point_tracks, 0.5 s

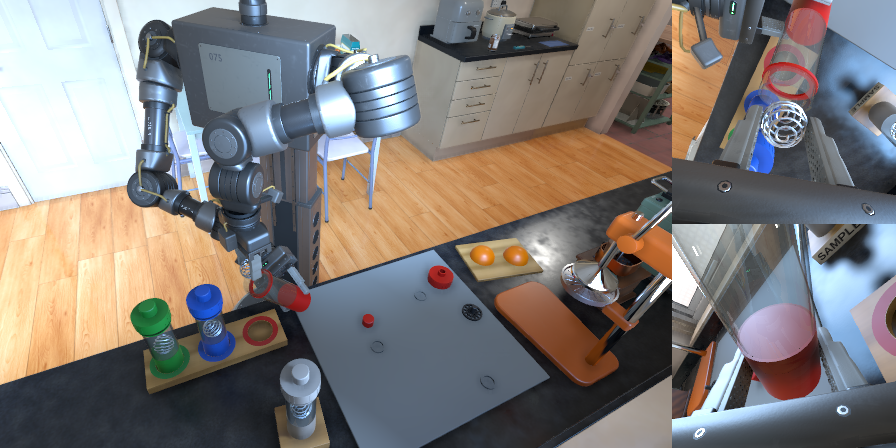R -100 178 928, 60 73 -33, -73 66 15, 56. L -176 86 783, -5 76 65, 64 52 -56, 40. Base. Camera 835, 5 -76 -65
0: (266.7, 259.0, 0.967)
1: (305.0, 287.0, 0.922)
2: (282.4, 307.1, 0.933)
10: (242.0, 220.2, 0.705)
11: (256.1, 274.2, 0.766)
12: (241.0, 256.8, 0.800)
base: (0.000, 0.000, 0.000)

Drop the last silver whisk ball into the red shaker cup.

0: (266.9, 258.9, 0.967)
1: (303.7, 288.2, 0.923)
2: (284.0, 305.7, 0.933)
10: (242.9, 224.5, 0.712)
11: (256.1, 277.1, 0.774)
12: (242.0, 260.9, 0.806)
